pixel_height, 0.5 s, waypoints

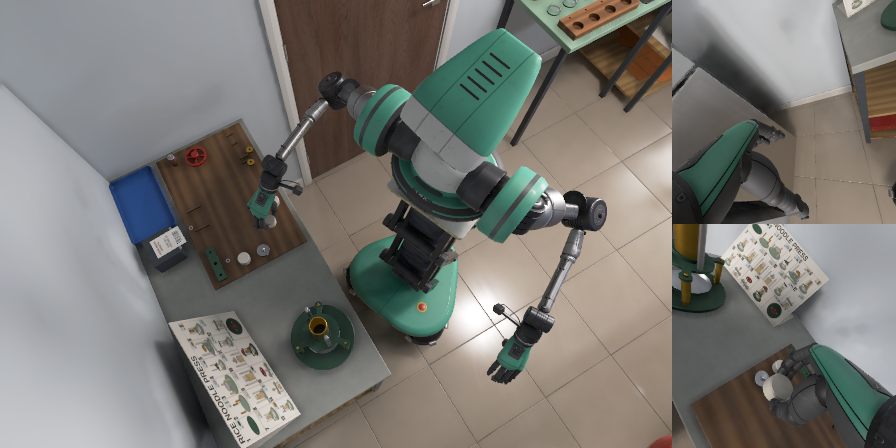R -304 1423 620, -1 100 0, -57 0 -82, 34, tips 16 22 124, 23 71 125, 6 70 125, -10 43 56, -22 42 51. L 422 1489 167, 0 100 1, 51 -1 86, 96, tips 15 12 123, 21 -101 126, 4 -106 126, -13 -107 122, -28 -104 102. Base. Camera 1609, -5 92 39, 100 5 0

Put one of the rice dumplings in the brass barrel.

R285255271500486499485t500507499i500496499m500497499r500500501l500500500 L498357121t500500500i500496499m500500500l500500500 B500500500
